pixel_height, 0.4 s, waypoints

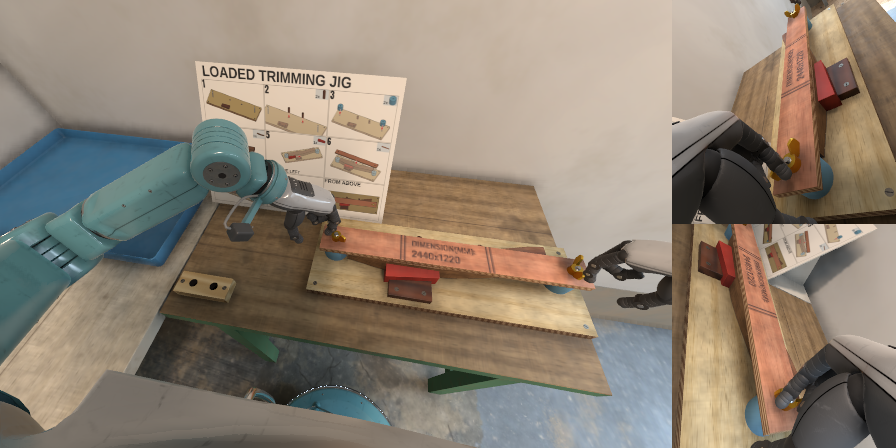R 440 405 165, 1 100 2, -63 -1 78, 24, tips 15 16 124, 15 66 124, 7 43 74. L -39 409 271, -1 100 -2, -95 -1 -31, 27, tips 15 -16 125, 16 -72 125, 7 -44 74. Base. Camera 490, 0 81 58, 100 0 0

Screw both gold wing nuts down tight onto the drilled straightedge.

R597284081499497501518t500500500i504537498m500500500 L315227081502495499521t500500500i488460493m500500500 B500500500
